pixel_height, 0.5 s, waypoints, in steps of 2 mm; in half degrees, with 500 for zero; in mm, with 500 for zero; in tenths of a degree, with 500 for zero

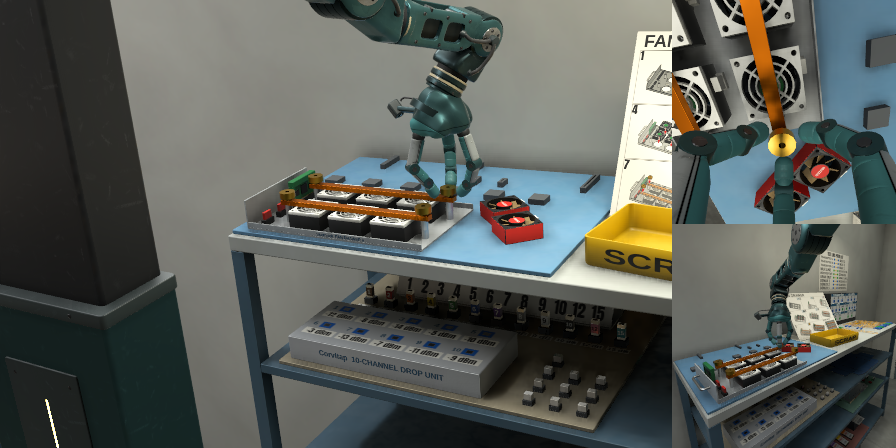R 128 494 1458, 4 100 3, 96 -5 29, 33, tips 0 -25 152, 21 12 152, -21 12 152. Base. Camera 1444, -4 35 94, 99 11 0

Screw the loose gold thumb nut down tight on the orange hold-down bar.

R447184475495372500501t500501500i500500500m500500500 B500500500
